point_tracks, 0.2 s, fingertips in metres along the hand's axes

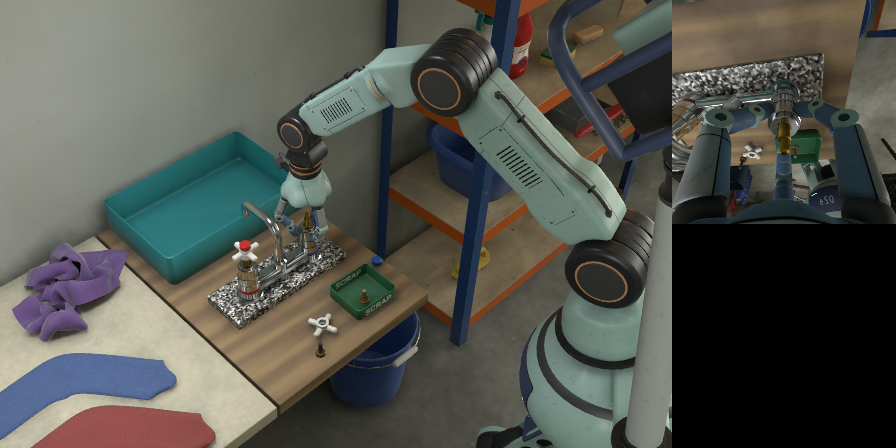R -57 11 1659, 0 74 67, 99 -7 8, 29, tips 0 -22 146, 20 11 146, -19 11 146. Base. Camera 1226, 0 -74 -68
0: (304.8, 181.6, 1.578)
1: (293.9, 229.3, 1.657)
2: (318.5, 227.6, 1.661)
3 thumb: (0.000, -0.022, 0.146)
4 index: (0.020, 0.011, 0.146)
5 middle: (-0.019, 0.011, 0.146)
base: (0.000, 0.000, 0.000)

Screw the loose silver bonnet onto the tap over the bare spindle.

0: (305.3, 181.2, 1.577)
1: (297.9, 228.8, 1.656)
2: (315.4, 227.4, 1.660)
3 thumb: (0.000, -0.017, 0.144)
4 index: (0.013, 0.008, 0.143)
5 middle: (-0.012, 0.007, 0.143)
